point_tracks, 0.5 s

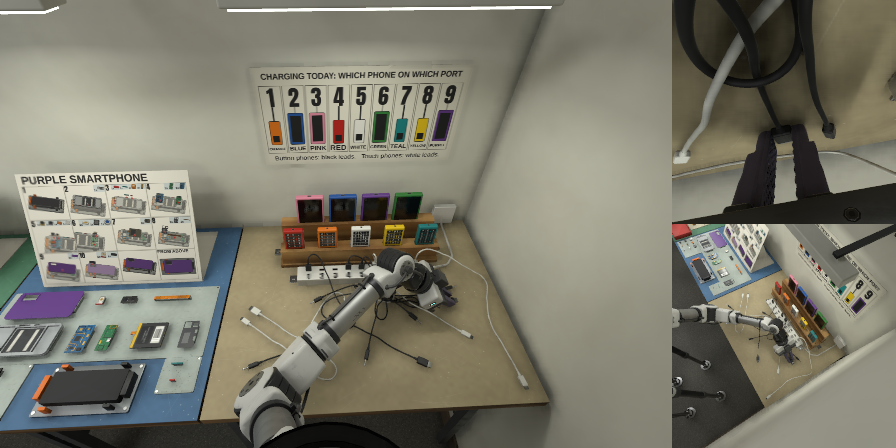R 287 192 823, 70 46 54, -10 -69 72, 15. Base. Head -3 44. Camera 724, 0 -72 -69
0: (420.8, 280.8, 0.758)
1: (449.3, 303.5, 0.810)
2: (444.5, 291.8, 0.835)
base: (0.000, 0.000, 0.000)
head: (-0.047, 0.767)

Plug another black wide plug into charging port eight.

0: (423.3, 272.7, 0.739)
1: (450.2, 295.1, 0.797)
2: (447.5, 288.4, 0.812)
